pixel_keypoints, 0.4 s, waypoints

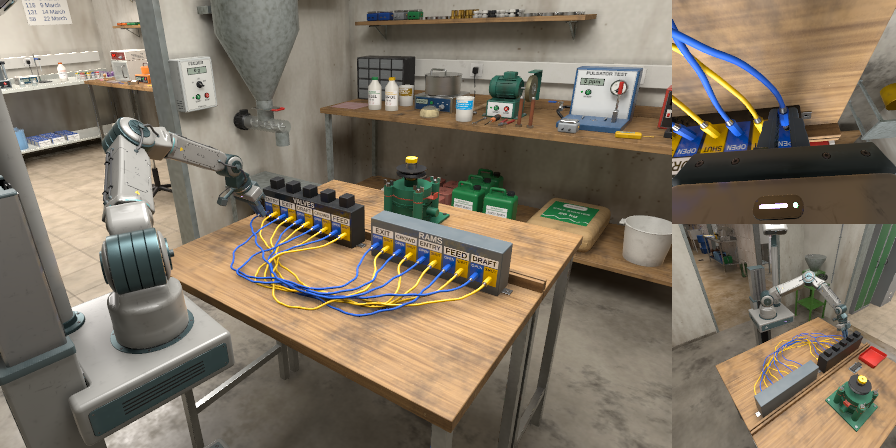R -261 -40 1603, 34 64 69, -77 -24 60, 12. Base. Camera 664, -4 -91 -41

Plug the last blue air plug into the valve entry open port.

R412444509430480511426478506 B500500500
